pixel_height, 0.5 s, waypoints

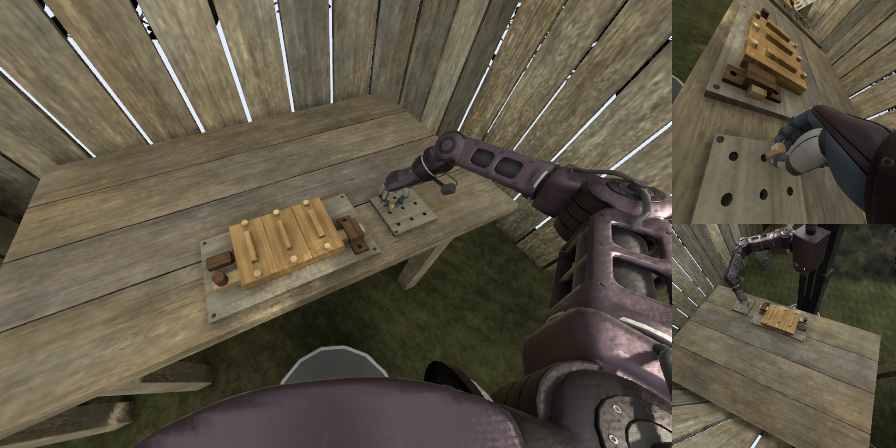R 157 478 409, 0 100 0, -99 0 10, 11, tips 12 28 104, 20 53 105, 5 52 105, -8 34 53, -18 33 48. Base. Camera 536, 0 82 58, 100 0 0

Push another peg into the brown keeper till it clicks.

R366193119500482500489t500505498i500497499m500498499r500500498l500501498 B500500500
